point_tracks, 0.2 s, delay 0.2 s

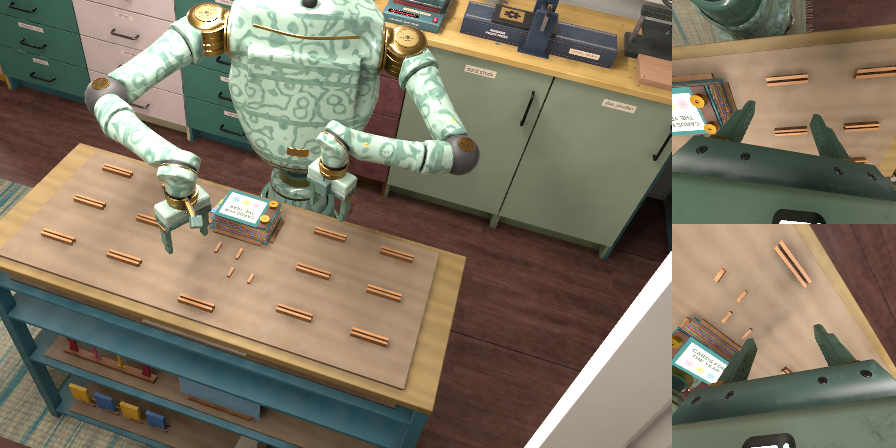R -336 33 1358, -10 69 72, -73 43 -53, 80. L -19 -39 1478, -10 69 72, 81 48 -35, 77. Base. Camera 1166, 10 -69 -72
0: (181.3, 199.1, 1.272)
1: (204.3, 227.7, 1.384)
2: (165.9, 247.6, 1.331)
10: (331.9, 170.3, 1.392)
11: (343.3, 216.4, 1.461)
12: (311.5, 197.8, 1.495)
base: (0.000, 0.000, 0.000)

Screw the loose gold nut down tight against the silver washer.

10: (361.3, 177.8, 1.371)
11: (372.1, 224.4, 1.440)
12: (338.3, 204.9, 1.475)
